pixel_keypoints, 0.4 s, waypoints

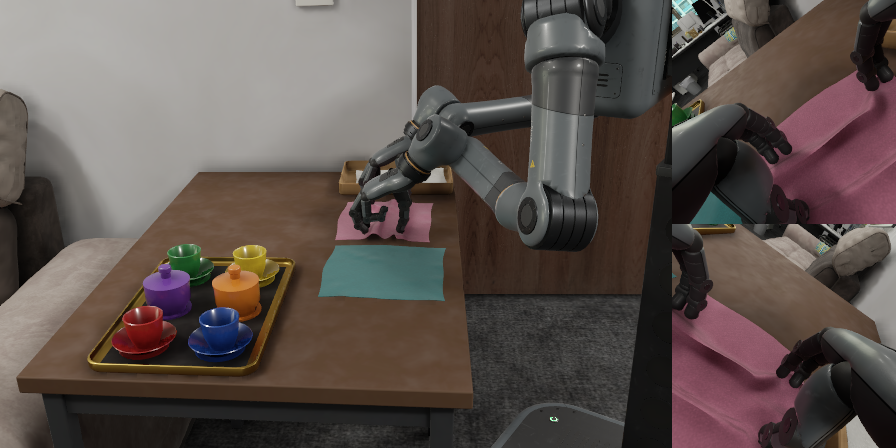R 111 -57 1603, 0 96 28, -100 -3 9, 52, tips 17 12 124, 27 81 125, 6 81 125, -13 40 66. L 92 2 1463, 3 88 48, 98 7 -18, 52, tips 17 -12 123, 27 -81 125, 6 -81 124, -13 -40 67. Base. Camera 584, -4 -92 -38

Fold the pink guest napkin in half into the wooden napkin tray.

R551379500566460501535460500t500500500i500500500m500500500r500500499 L545419501562504501529500500t500500500i500501499m500500500r500500499 B500500500
